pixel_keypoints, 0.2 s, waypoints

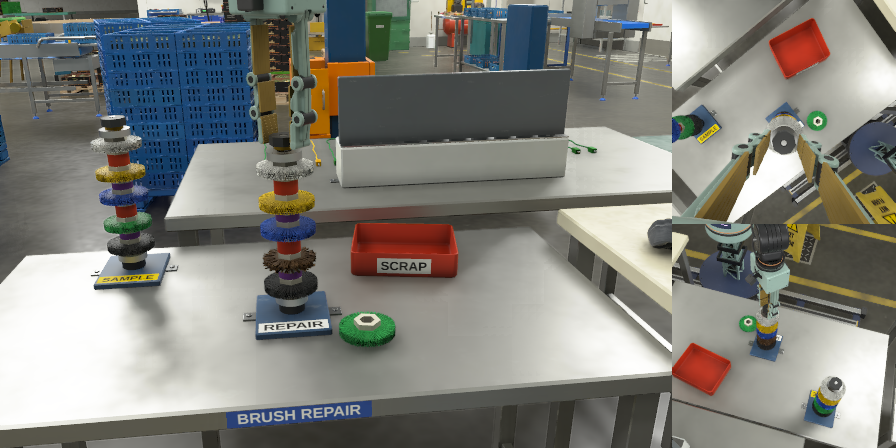R -79 -143 932, 2 94 35, 76 21 -61, 54. Camera 505, -2 -94 -35

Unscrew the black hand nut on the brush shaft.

R443233500437350508457363491
